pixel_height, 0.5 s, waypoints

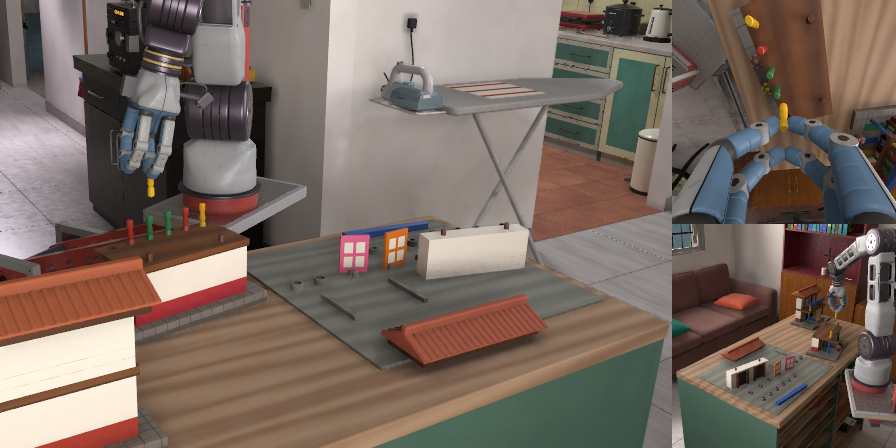R -289 363 1242, -22 97 -12, 47 0 -88, 6, tips 19 -11 146, 18 11 146, -18 7 144, -18 -6 145. Base. Camera 603, 2 34 94, 100 -5 0

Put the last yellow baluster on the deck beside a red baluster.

R099204187500498500494t500508496i500490496m500495498r500506497 B500500500
